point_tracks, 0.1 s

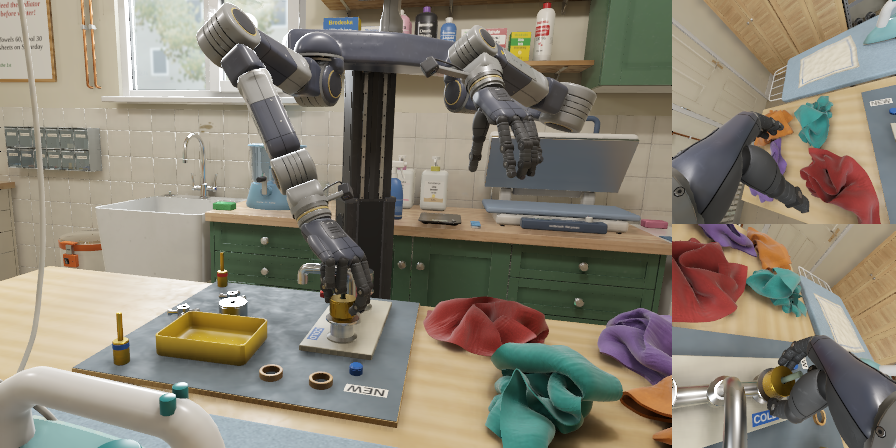R 11 128 769, -2 98 18, 69 15 -71, 49, tips 15 15 124, 24 79 125, 7 79 125, -10 41 66, -21 39 60. L 265 -95 779, -2 98 19, -28 -19 94, 96, tips 15 12 123, 21 -106 124, 4 -106 125, -13 -107 122, -28 -104 102. Base. Camera 352, 3 -98 -18
0: (343.6, 229.1, 0.747)
1: (327.9, 294.3, 0.793)
2: (356.7, 305.3, 0.744)
3: (0.015, 0.015, 0.124)
4: (0.024, 0.079, 0.125)
5: (0.007, 0.079, 0.125)
6: (-0.010, 0.041, 0.066)
7: (-0.021, 0.039, 0.060)
10: (498.1, 93.3, 0.756)
11: (472.4, 164.5, 0.833)
12: (513.9, 169.3, 0.724)
13: (0.015, 0.012, 0.123)
14: (0.021, -0.106, 0.124)
15: (0.004, -0.106, 0.125)
16: (-0.013, -0.107, 0.122)
17: (-0.028, -0.104, 0.102)
base: (0.000, 0.000, 0.000)

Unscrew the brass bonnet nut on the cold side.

0: (343.9, 228.8, 0.746)
1: (329.2, 294.1, 0.793)
2: (356.4, 305.5, 0.741)
4: (0.024, 0.080, 0.125)
6: (-0.010, 0.041, 0.065)
10: (498.4, 93.3, 0.756)
11: (472.6, 164.5, 0.833)
12: (514.1, 169.4, 0.724)
